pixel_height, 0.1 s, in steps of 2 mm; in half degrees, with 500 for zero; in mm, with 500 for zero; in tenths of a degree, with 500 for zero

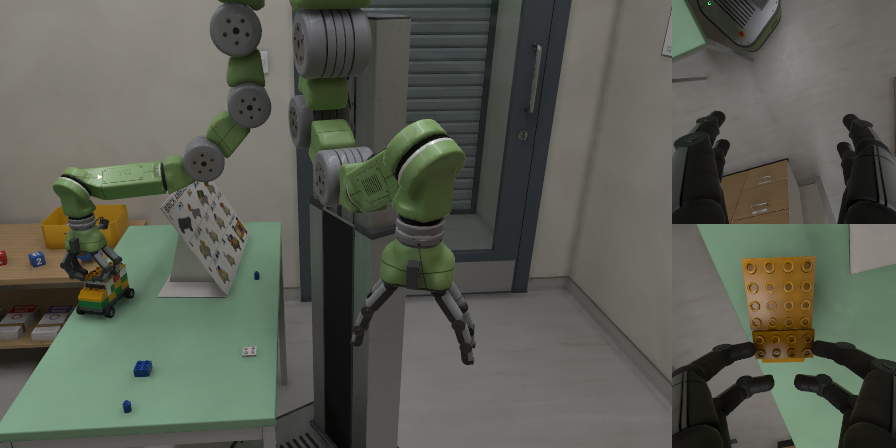R -617 689 1242, -1 100 1, 98 1 -20, 54, tips 18 -35 133, 18 35 132, -18 18 127, -18 -18 127. L 104 441 632, 0 100 0, 96 0 -28, 126, tips 18 74 147, 18 -74 147, -18 -74 147, -18 74 147. Base. Camera 1507, 0 40 92, 100 0 0

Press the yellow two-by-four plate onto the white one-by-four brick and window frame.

R092279408500500500485t500511496i500483495m500500500r500500500 L412337533 B500500500
